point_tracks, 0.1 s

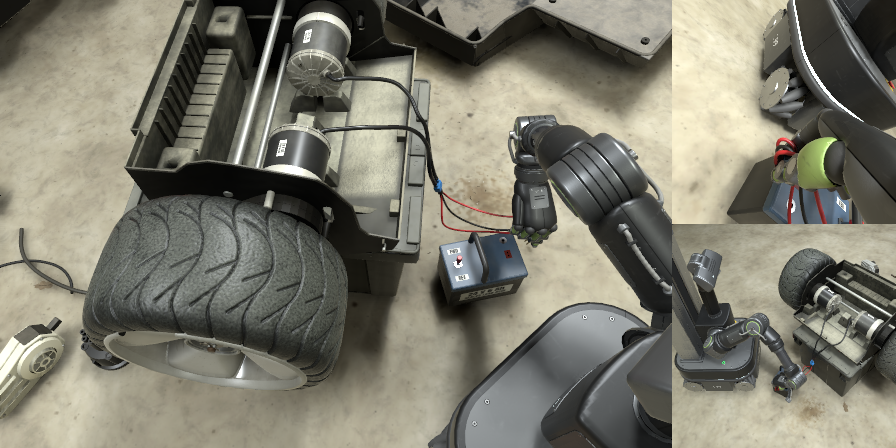R 392 17 1059, 1 48 88, 15 87 -48, 0, tips 15 45 113, 18 72 113, 7 50 63, -12 48 56, -26 45 52. Camera 1119, -10 -47 -88
0: (551.2, 200.4, 0.954)
1: (528.6, 227.1, 1.063)
2: (531.8, 235.8, 1.054)
3: (0.015, 0.045, 0.113)
4: (0.018, 0.072, 0.113)
5: (0.007, 0.050, 0.063)
6: (-0.012, 0.048, 0.056)
7: (-0.026, 0.045, 0.052)

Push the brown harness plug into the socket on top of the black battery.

0: (546.9, 205.1, 0.960)
1: (525.3, 231.4, 1.070)
2: (528.6, 240.0, 1.060)
3: (0.017, 0.057, 0.109)
4: (0.019, 0.067, 0.113)
